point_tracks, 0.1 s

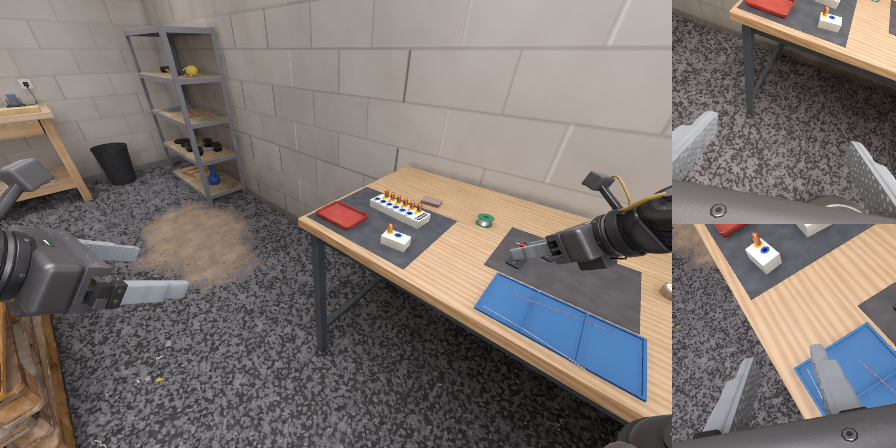R 363 50 513, -32 26 91, 91 -20 37, 45. L -245 61 357, 41 18 89, 84 32 -45, 110. Base. Camera 1346, 0 -84 -54
0: (604.9, 235.2, 0.404)
1: (515.9, 253.4, 0.501)
2: (537.9, 245.2, 0.525)
10: (15.5, 264.8, 0.250)
11: (177.2, 290.2, 0.328)
12: (124.8, 251.2, 0.386)
base: (0.000, 0.000, 0.000)

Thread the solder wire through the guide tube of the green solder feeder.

0: (632.0, 263.9, 0.410)
1: (540.2, 275.9, 0.506)
2: (553.1, 267.9, 0.527)
10: (16.2, 264.7, 0.250)
11: (177.6, 290.1, 0.328)
12: (125.0, 251.1, 0.386)
